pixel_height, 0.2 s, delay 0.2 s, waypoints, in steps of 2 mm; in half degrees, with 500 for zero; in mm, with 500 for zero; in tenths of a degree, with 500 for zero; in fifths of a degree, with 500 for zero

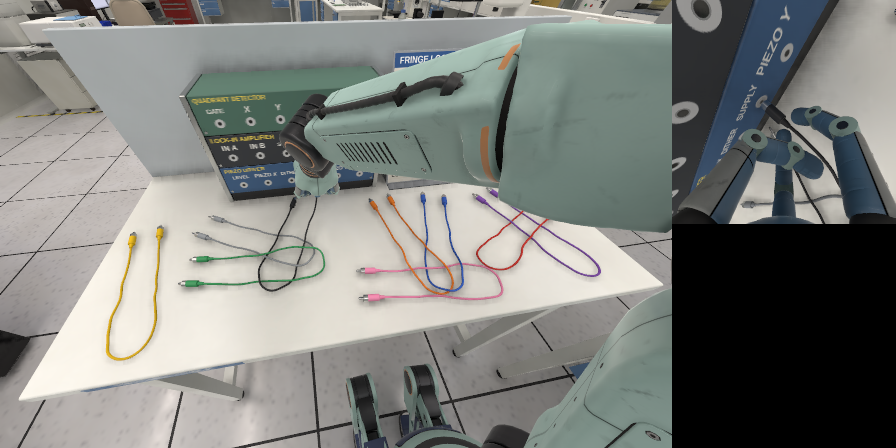R -49 356 436, -8 82 57, 12 57 -81, 26, tips 0 28 102, 15 9 146, -15 8 146. Base. Head -9 49. Camera 1276, 0 75 66, 100 0 0

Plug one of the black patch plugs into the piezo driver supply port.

R315185460500499500475t500500499i481489493m519489493 B500500500 E499500
